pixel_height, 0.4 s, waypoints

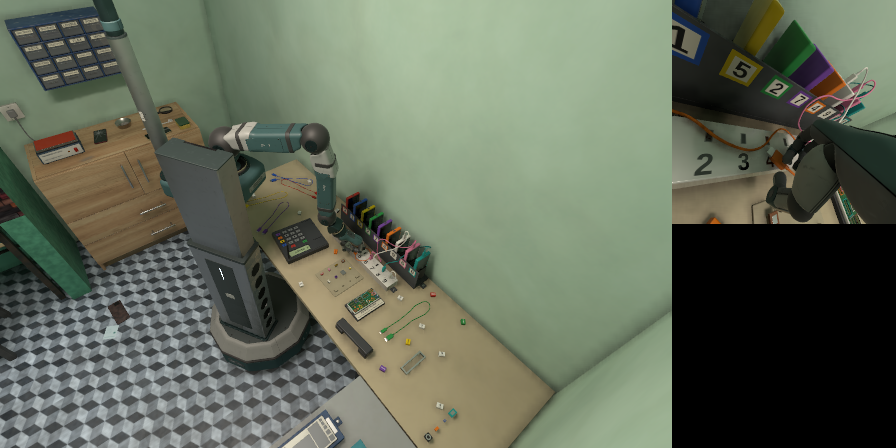R 90 1210 972, -1 100 -9, 99 0 -12, 7, tips 18 31 107, 18 62 108, 6 43 74. Base. Camera 1249, 1 73 69, 100 -1 0

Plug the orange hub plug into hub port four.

R352252034500500500501t500500500i500500500m500500500 B500500500
